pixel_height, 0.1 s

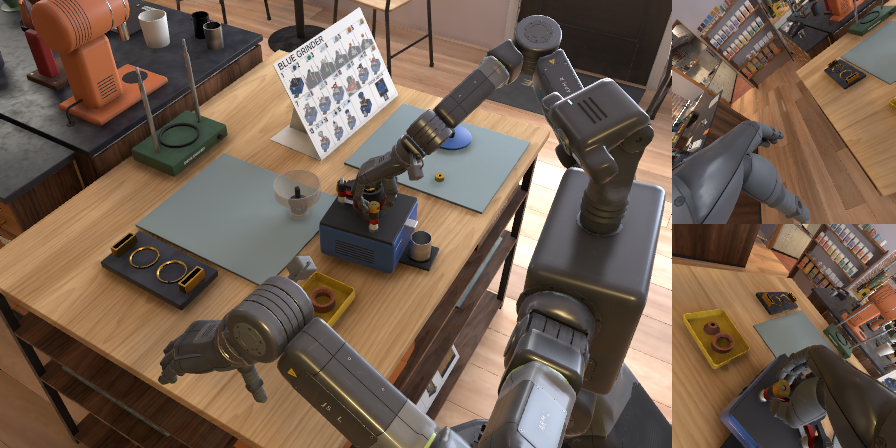R 65 957 1094, 1 100 1, -99 0 16, 28, tips 15 25 124, 23 68 125, 6 68 125, -10 42 60, -22 40 56. L -169 733 497, 0 100 0, 90 0 -44, 96, tips 15 12 123, 21 -106 124, 4 -106 125, -13 -107 122, -28 -104 102. Base. Camera 1142, -2 68 73, 100 2 0

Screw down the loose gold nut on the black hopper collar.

R374205185499460500501t500500500i500500500m500500500r500500501l500500502 L220378409500500500500
